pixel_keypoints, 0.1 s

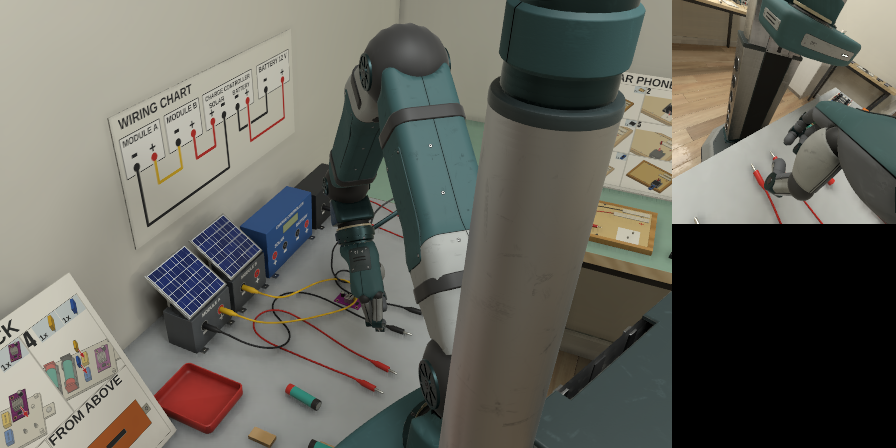R 79 161 1040, 28 82 50, -9 54 -84, 13, tips 17 27 106, 17 67 108, 6 44 74. Base. Camera 811, 0 -84 -54

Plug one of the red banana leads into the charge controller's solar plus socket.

R528557500547631500546651500t500500500i500500500m500500500 B500500528
